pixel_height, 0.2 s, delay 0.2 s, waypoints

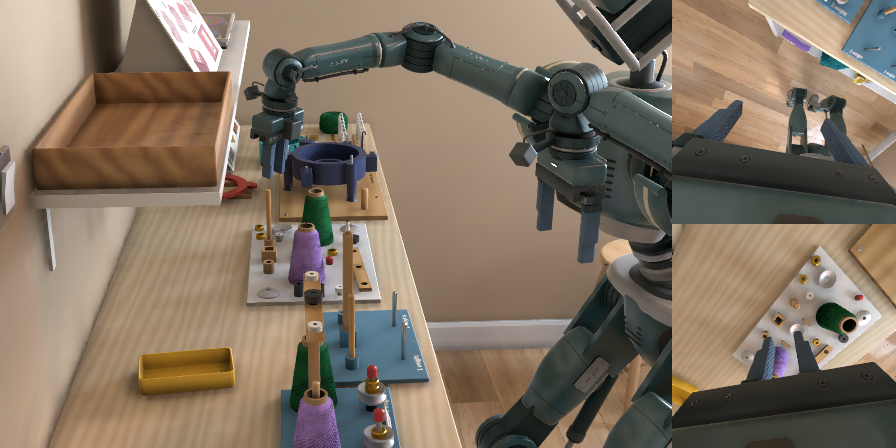R -126 632 1913, -11 99 7, 55 0 83, 28. L 313 529 1299, 0 100 0, -27 0 96, 110. Base. Camera 830, 0 36 93, 100 0 0

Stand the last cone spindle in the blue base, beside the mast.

R267178162501499500500 L563236301 B500499500
